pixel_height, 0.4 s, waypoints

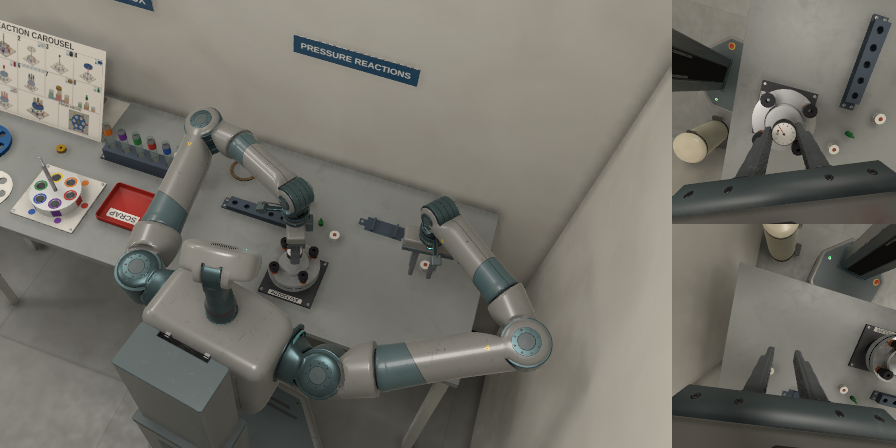R 311 1422 827, 0 100 0, -98 0 20, 36. L -18 1482 909, 0 100 0, -7 0 100, 43. Base. Camera 1623, 5 83 56, 100 -6 0

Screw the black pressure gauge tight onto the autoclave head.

R419270201500500500500 L294249148500502500515 B500500500
